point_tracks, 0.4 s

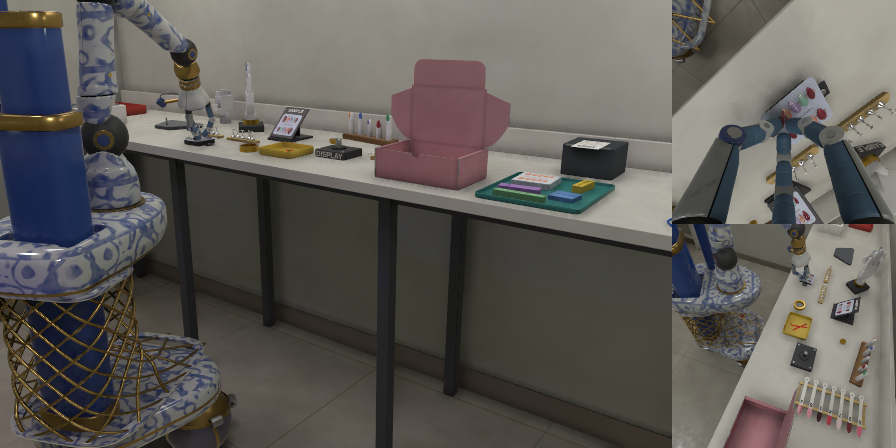R -408 -272 1911, 5 80 59, 26 -58 77, 8, tips 0 -12 146, 10 6 147, -12 7 147. Base. Camera 1153, -1 -95 -30
0: (191.3, 94.9, 1.840)
1: (196.6, 134.2, 1.900)
2: (200.6, 129.8, 1.922)
3: (0.000, -0.012, 0.146)
4: (0.010, 0.006, 0.147)
5: (-0.012, 0.007, 0.147)
base: (0.000, 0.000, 0.000)

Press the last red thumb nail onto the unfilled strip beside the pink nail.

0: (190.8, 95.5, 1.839)
1: (196.1, 134.8, 1.900)
2: (200.0, 130.4, 1.921)
3: (0.000, -0.012, 0.147)
